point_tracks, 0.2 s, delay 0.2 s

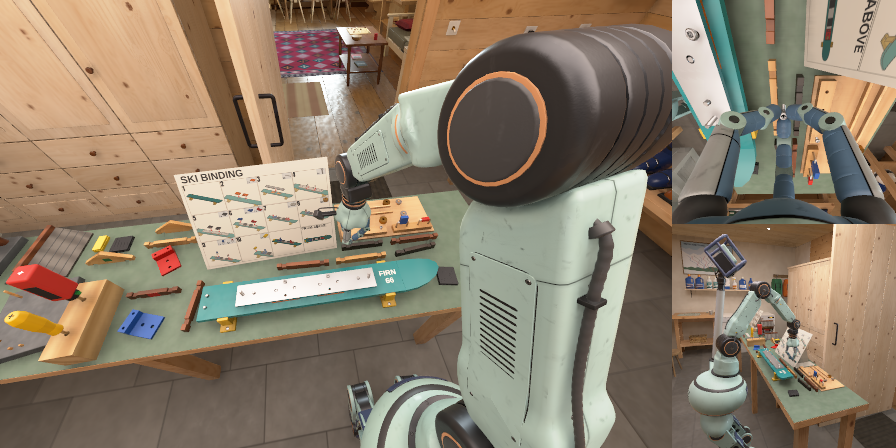R 45 37 690, 1 62 79, 37 -73 57, 6, tips 0 -12 146, 10 6 147, -9 5 146. Base. Head -9 52. Camera 678, 0 -62 -78
0: (352.3, 208.6, 0.596)
1: (348.6, 239.1, 0.683)
2: (351.6, 232.3, 0.698)
3: (0.000, -0.012, 0.146)
4: (0.010, 0.006, 0.147)
5: (-0.009, 0.005, 0.146)
base: (0.000, 0.000, 0.000)
head: (-0.150, 0.901)

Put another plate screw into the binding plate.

0: (340.3, 237.6, 0.535)
1: (338.5, 266.4, 0.623)
2: (341.1, 260.2, 0.635)
3: (0.000, -0.008, 0.145)
4: (0.004, 0.001, 0.143)
5: (-0.003, 0.001, 0.144)
